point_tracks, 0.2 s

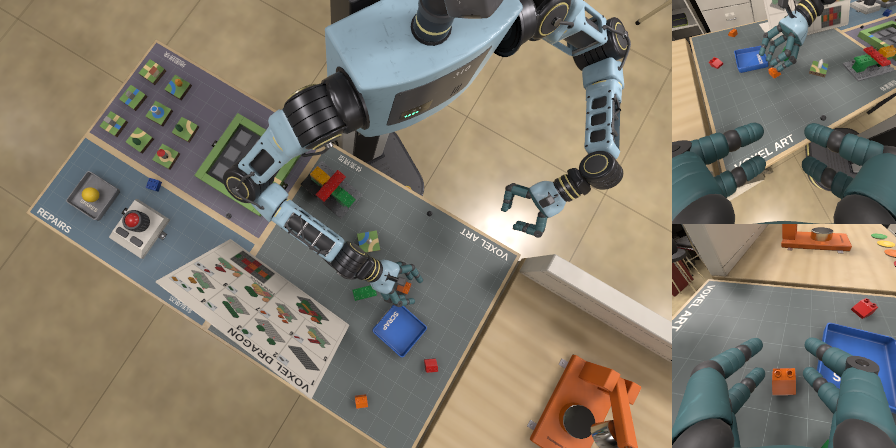R 198 173 1038, 75 40 53, -38 91 -14, 43, tips 19 -30 131, 19 29 131, -19 30 131, -19 -30 131. L 421 -12 956, -66 47 58, -49 -86 13, 34, tips 19 25 109, 19 -25 110, -19 -25 110, -19 25 110. Base. Camera 1115, -1 -15 -99
0: (377.6, 272.6, 0.975)
1: (412.8, 276.3, 1.042)
2: (404.4, 298.3, 1.033)
3: (0.019, -0.030, 0.131)
4: (0.019, 0.029, 0.131)
5: (-0.019, 0.030, 0.131)
6: (-0.019, -0.030, 0.131)
10: (553.4, 193.5, 0.886)
11: (499.2, 208.9, 0.959)
12: (511.3, 227.8, 0.952)
13: (0.019, 0.025, 0.109)
14: (0.019, -0.025, 0.110)
15: (-0.019, -0.025, 0.110)
16: (-0.019, 0.025, 0.110)
base: (0.000, 0.000, 0.000)

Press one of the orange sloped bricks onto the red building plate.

0: (377.6, 272.6, 0.978)
1: (412.6, 276.5, 1.045)
2: (404.3, 298.1, 1.037)
3: (0.019, -0.029, 0.131)
5: (-0.019, 0.029, 0.131)
6: (-0.019, -0.029, 0.131)
10: (553.4, 193.5, 0.886)
11: (499.2, 208.9, 0.959)
12: (511.2, 227.8, 0.952)
14: (0.019, -0.025, 0.109)
15: (-0.019, -0.025, 0.111)
16: (-0.019, 0.026, 0.109)
